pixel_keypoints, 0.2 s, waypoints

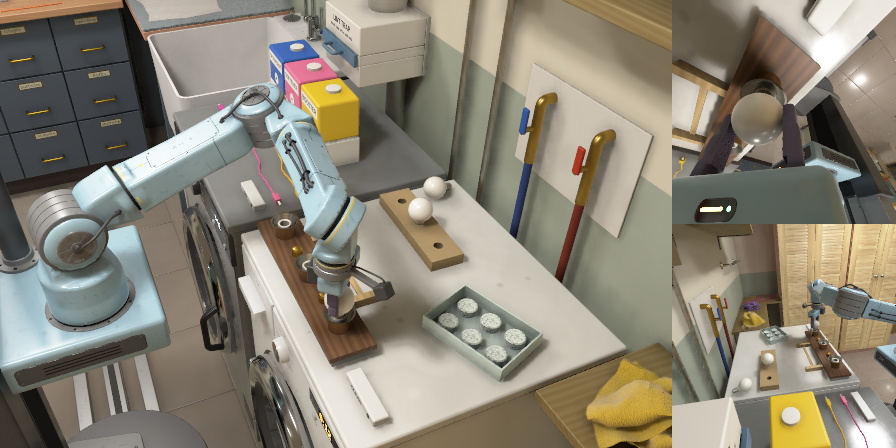R -3 142 1089, -1 79 62, -32 58 -75, 52. Base. Camera 883, 0 -79 -61

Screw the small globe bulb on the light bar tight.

R491538507505605498476633514 B500501500
